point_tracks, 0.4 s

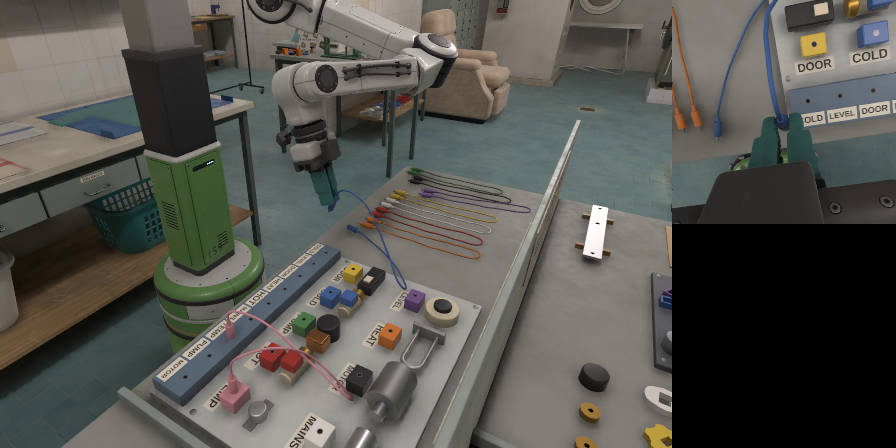R -14 -54 858, 27 90 34, -52 43 -74, 11. Base. Camera 535, -1 -86 -50
0: (311.5, 139.4, 0.817)
1: (332.3, 193.6, 0.870)
2: (324.2, 199.4, 0.847)
base: (0.000, 0.000, 0.000)

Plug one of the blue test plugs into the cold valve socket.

0: (291.2, 164.6, 0.839)
1: (324.2, 214.1, 0.864)
2: (318.9, 218.2, 0.850)
